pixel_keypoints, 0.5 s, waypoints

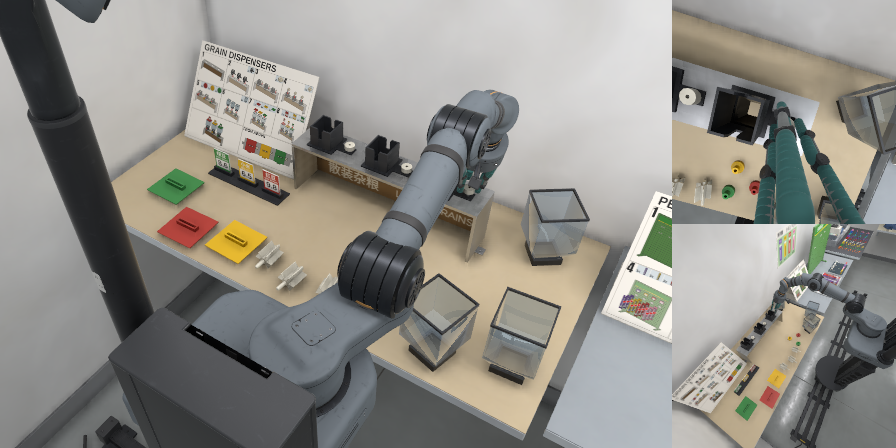R 322 -97 1502, 2 42 91, 89 -42 17, 33. Base. Camera 1164, -1 -72 -69

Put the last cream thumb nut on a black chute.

R639402503627443504635438501 B500501500
